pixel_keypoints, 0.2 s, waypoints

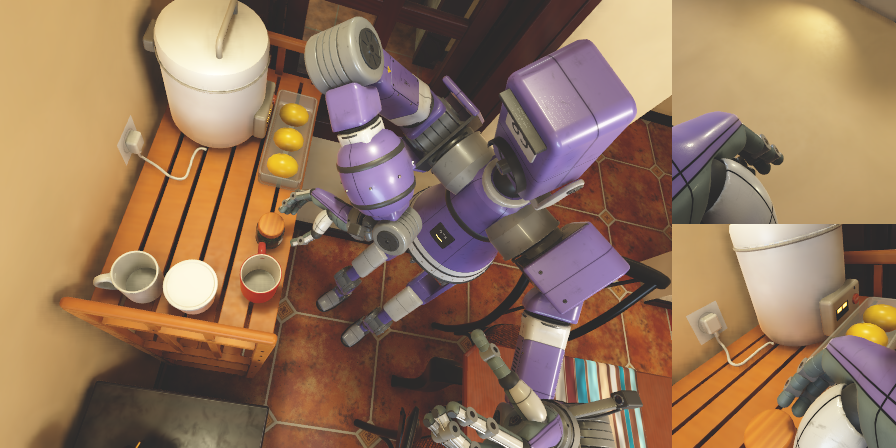R -89 1 818, -80 44 41, -30 -88 37, 58, tips 15 11 124, 21 83 125, 4 83 125, -12 84 122. L 141 160 442, -67 -74 3, 49 -41 77, 96, tips 15 12 123, 21 -106 124, 4 -106 125, -13 -107 122. Camera 870, 21 -39 -90

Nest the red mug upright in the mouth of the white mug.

R502450503460519509450464508t500498500i500502500m500502500r500502500 L706848500642671500615782500
